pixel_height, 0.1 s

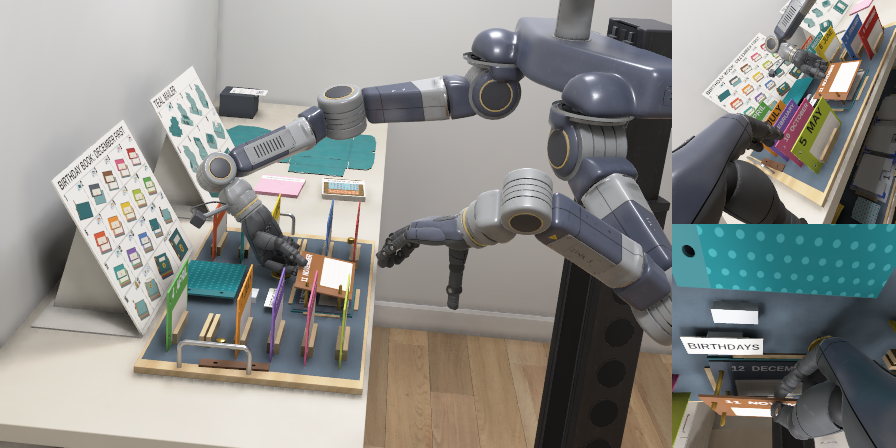R -16 693 1697, 84 16 -52, 4 93 36, 0, tips 14 39 124, 16 56 126, 7 45 63, -10 43 56, -22 42 51. L 171 557 1342, -18 97 18, 70 26 -67, 96, tips 15 12 123, 21 -106 124, 4 -106 125, -13 -107 122, -28 -104 102. Base. Camera 763, 2 34 94, 100 -7 0

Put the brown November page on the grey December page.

R296264071500500506508t501491500i499509500m500500503r500498502l500500502 L423278206 B500500500
